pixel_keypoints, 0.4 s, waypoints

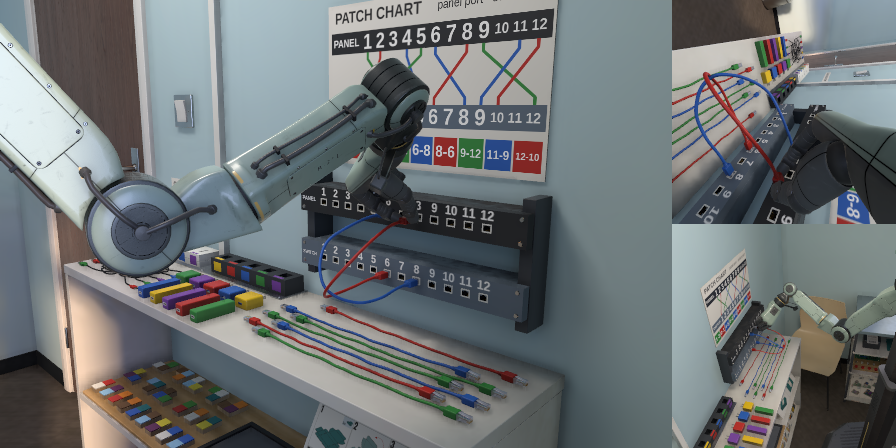R 107 -14 933, 56 59 58, -69 -4 72, 2, tips 18 41 149, 22 70 150, 8 53 78, -14 51 69. Base. Camera 411, 0 -98 -20

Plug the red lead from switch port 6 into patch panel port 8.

R528413505572485507564484503t502505499i501495498m500500500r500500500 B500500500
